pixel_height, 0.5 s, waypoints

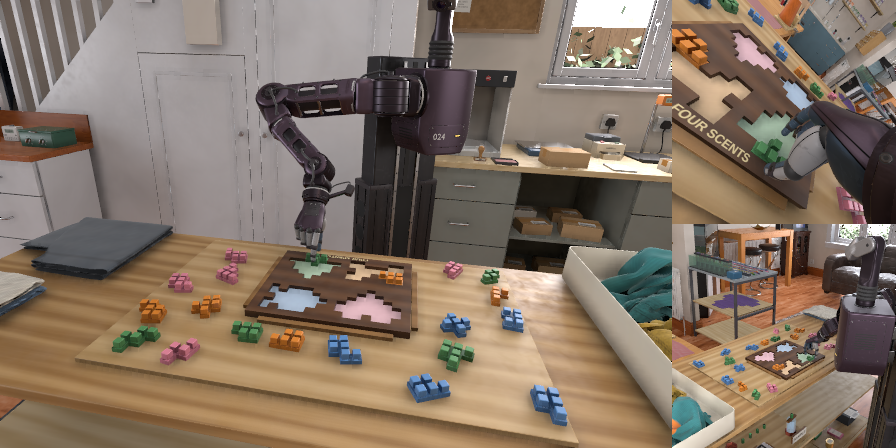R -35 400 841, 1 100 -1, -18 -1 -98, 30, tips 12 10 105, 13 67 106, 5 37 54, -8 35 48, -18 34 43. Base. Camera 444, 1 36 93, 100 -3 0

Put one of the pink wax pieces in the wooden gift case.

R294242074500511500523t501484500i500517500m500499507r500500505l500499504
